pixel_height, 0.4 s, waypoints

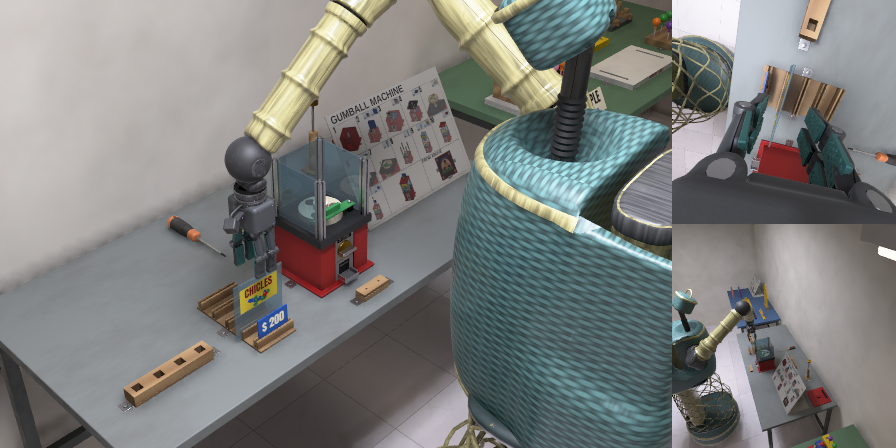R -165 1012 1398, 0 100 1, -72 -1 70, 50. Base. Camera 1191, 0 55 83, 100 0 0

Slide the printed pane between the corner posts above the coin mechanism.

R256271151500500500474 B500500500
